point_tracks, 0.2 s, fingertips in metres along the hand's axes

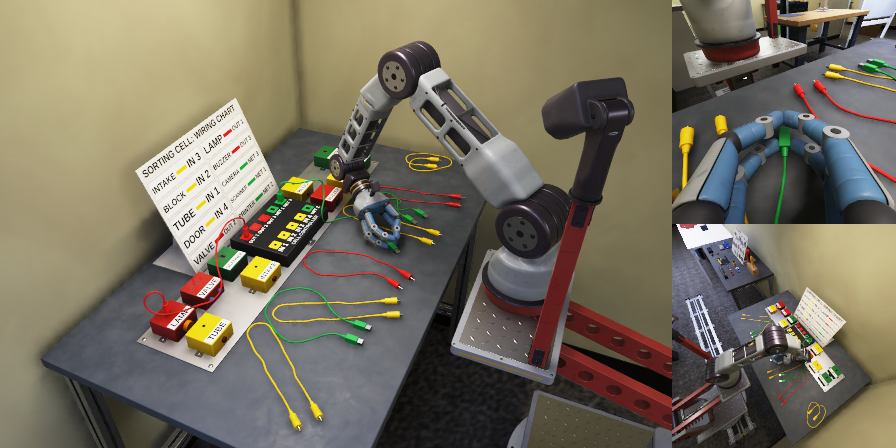R 143 41 1452, 45 81 -39, -88 31 -37, 0, tips 18 -6 146, 18 5 145, -18 13 146, -18 -12 146. Base. Camera 930, -2 -80 -60
0: (368.4, 202.0, 1.498)
1: (393.5, 237.6, 1.456)
2: (387.0, 240.0, 1.448)
3 thumb: (0.018, -0.006, 0.146)
4 index: (0.018, 0.005, 0.145)
5 middle: (-0.018, 0.013, 0.146)
6 ring: (-0.018, -0.012, 0.146)
base: (0.000, 0.000, 0.000)

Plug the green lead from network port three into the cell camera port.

0: (368.4, 201.6, 1.497)
1: (393.6, 237.2, 1.455)
2: (387.1, 239.7, 1.447)
3 thumb: (0.018, -0.009, 0.146)
4 index: (0.018, 0.007, 0.145)
5 middle: (-0.018, 0.007, 0.145)
6 ring: (-0.018, -0.008, 0.145)
